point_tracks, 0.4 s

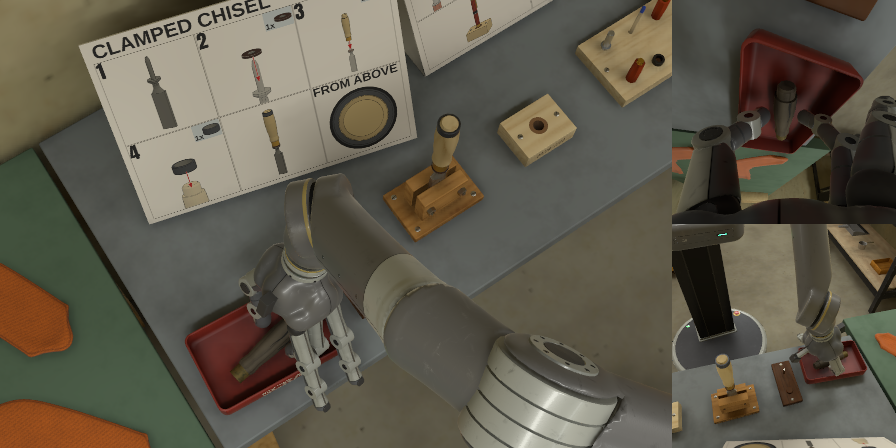R -77 147 1301, -23 56 80, 70 66 -27, 37, tips 0 -31 175, 30 117 164, 0 29 178, -30 112 167. Camera 2106, -1 -36 -93
0: (295.0, 285.7, 1.205)
1: (263.8, 316.3, 1.308)
2: (292.6, 345.0, 1.293)
3: (0.000, -0.031, 0.175)
4: (0.030, 0.117, 0.164)
5: (0.000, 0.029, 0.178)
6: (-0.030, 0.112, 0.167)

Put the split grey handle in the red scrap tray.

0: (299.2, 275.0, 1.134)
1: (265.5, 307.8, 1.237)
2: (297.0, 339.1, 1.221)
3: (0.000, -0.032, 0.175)
4: (0.030, 0.123, 0.159)
6: (-0.030, 0.123, 0.159)
